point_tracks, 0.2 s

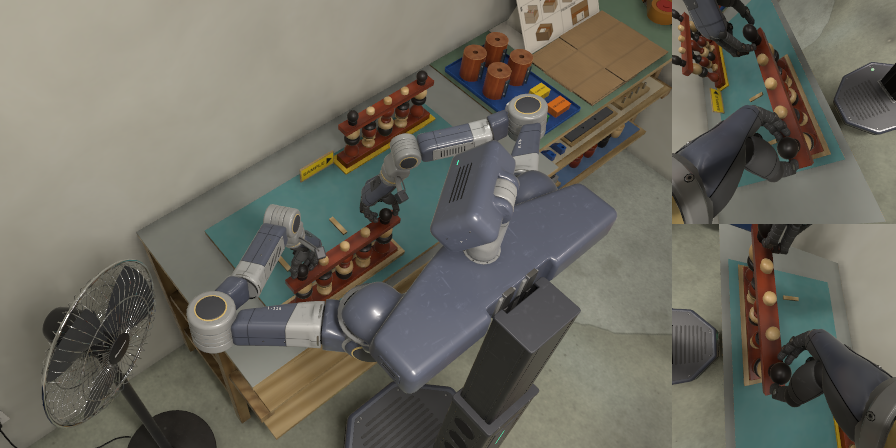R 129 -26 1765, 34 53 78, -94 21 27, 40, tips 15 19 124, 24 74 126, 6 74 126, -10 40 65, -22 40 58. L -86 113 1664, -23 75 62, -61 39 -69, 39, tips 15 -19 125, 23 -74 126, 6 -74 126, -10 -40 64, -22 -40 58. Base. Camera 1650, 1 -57 -82
0: (370.2, 187.3, 1.672)
1: (394.2, 210.8, 1.757)
2: (372.8, 215.5, 1.773)
3: (0.015, 0.019, 0.124)
4: (0.024, 0.074, 0.126)
5: (0.006, 0.074, 0.126)
6: (-0.010, 0.040, 0.065)
7: (-0.022, 0.040, 0.058)
10: (310.7, 232.5, 1.590)
11: (293.2, 273.2, 1.644)
12: (308.5, 262.9, 1.685)
13: (0.015, -0.019, 0.125)
14: (0.023, -0.074, 0.126)
15: (0.006, -0.074, 0.126)
16: (-0.010, -0.040, 0.064)
17: (-0.022, -0.040, 0.058)
base: (0.000, 0.000, 0.000)

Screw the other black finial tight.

0: (372.6, 193.5, 1.660)
1: (392.9, 207.2, 1.764)
2: (374.4, 219.6, 1.765)
3: (0.015, 0.020, 0.124)
6: (-0.010, 0.040, 0.066)
7: (-0.021, 0.040, 0.059)
10: (303.7, 229.3, 1.596)
11: (297.9, 275.0, 1.641)
12: (304.0, 260.8, 1.689)
13: (0.015, -0.020, 0.125)
16: (-0.010, -0.040, 0.066)
